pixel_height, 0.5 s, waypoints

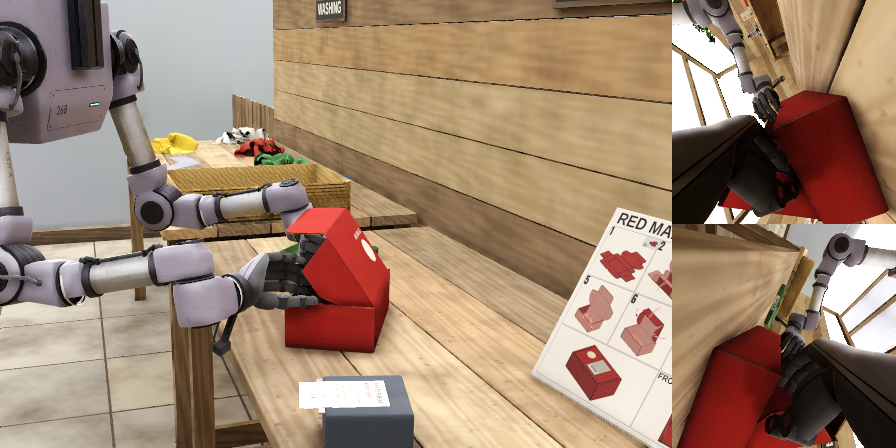R -50 424 1295, 94 17 28, -26 -15 95, 36, tips 14 15 124, 22 68 125, 5 65 125, -12 64 121, -33 69 109. L 19 424 1497, 81 16 -57, 55 14 82, 1, tips 15 -27 123, 20 -43 123, 5 -44 124, -11 -47 122, -29 -52 109. Base. Camera 523, 0 23 97, 100 -1 0

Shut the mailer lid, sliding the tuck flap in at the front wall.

R263268140500504534498t501505500i500502500m500505501r499505501l500501500 L343260098500500502499t504487497i500501500m500500500r500500500l498502500 B500500501
